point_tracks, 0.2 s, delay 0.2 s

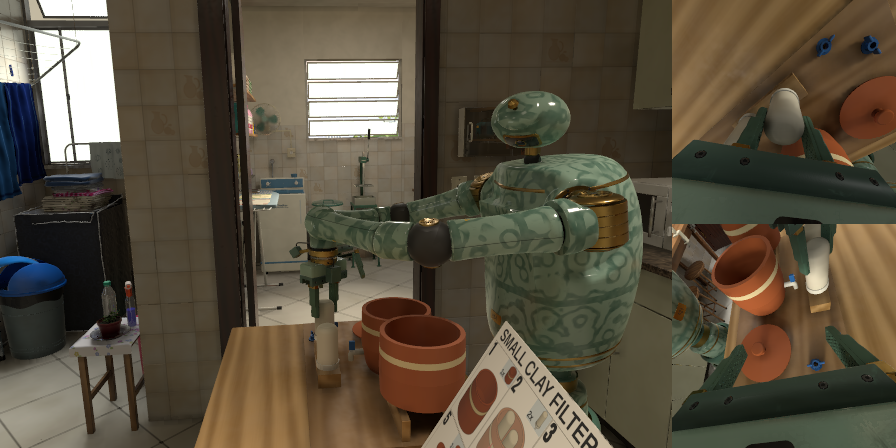R 15 150 1290, 27 77 -58, -96 20 -18, 110. L -28 207 1121, 1 99 17, 74 -12 67, 47. Base. Camera 540, -2 -98 -18
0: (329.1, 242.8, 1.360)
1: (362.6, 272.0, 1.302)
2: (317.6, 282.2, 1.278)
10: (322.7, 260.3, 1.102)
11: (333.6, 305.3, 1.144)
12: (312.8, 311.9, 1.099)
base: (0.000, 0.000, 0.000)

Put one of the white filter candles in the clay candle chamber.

0: (329.3, 242.7, 1.360)
1: (362.7, 272.0, 1.302)
2: (317.8, 282.1, 1.278)
10: (331.7, 231.2, 1.069)
11: (341.5, 279.3, 1.106)
12: (322.3, 283.7, 1.072)
